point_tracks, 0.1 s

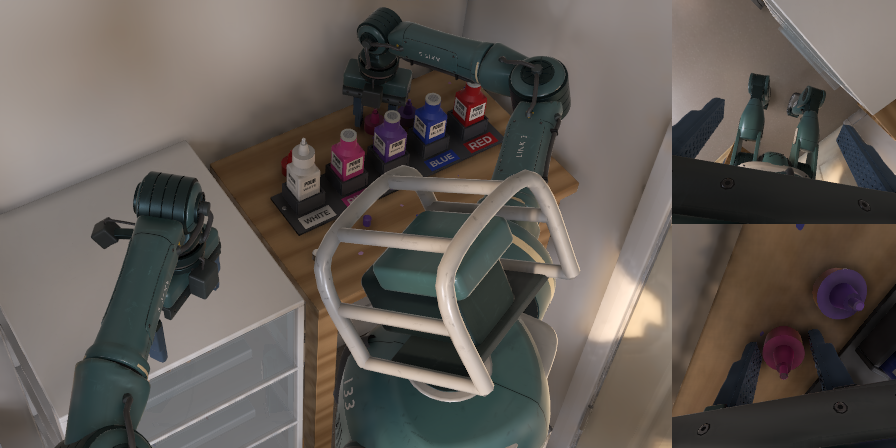R 69 -182 1879, -2 64 77, 97 21 -15, 47. L -184 111 1286, -3 64 77, 45 -68 59, 110. Base. Camera 1336, 3 -64 -77
0: (376.9, 70.8, 1.786)
1: (355.5, 117.4, 1.884)
2: (391.8, 124.8, 1.874)
10: (175.6, 253.0, 1.194)
11: (211.4, 276.3, 1.324)
12: (154.9, 353.8, 1.248)
base: (0.000, 0.000, 0.000)

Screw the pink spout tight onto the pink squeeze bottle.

0: (376.8, 70.6, 1.786)
1: (355.4, 117.2, 1.884)
2: (391.7, 124.6, 1.874)
